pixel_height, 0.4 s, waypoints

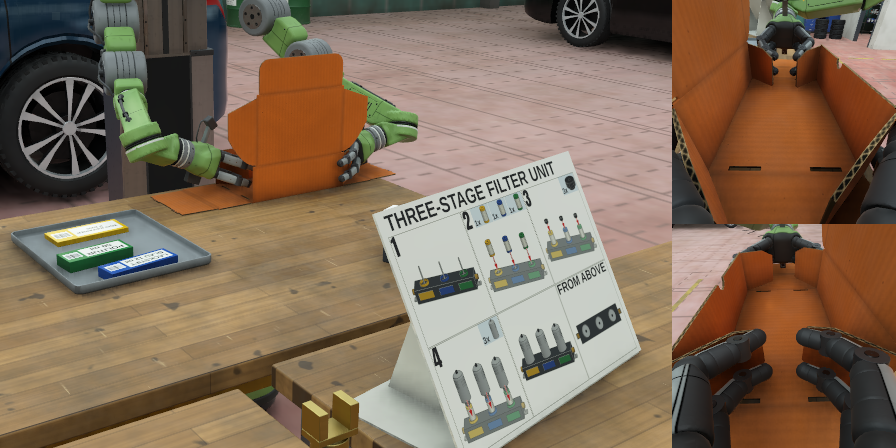R -180 556 1900, 74 38 55, 59 0 -80, 26, tips 18 -23 144, 18 19 143, -18 19 143, -18 -19 144. L -25 562 2014, -79 21 -58, -59 0 80, 126, tips 19 88 137, 18 -87 138, -18 -85 139, -18 88 137. Base. Camera 602, 1 33 94, 100 -3 0

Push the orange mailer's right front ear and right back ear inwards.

R261168045500500500509t500496502i500505504m500505503r500495503 L316161040500500500500t500495503i500509505m500507503r500491505 B500500500
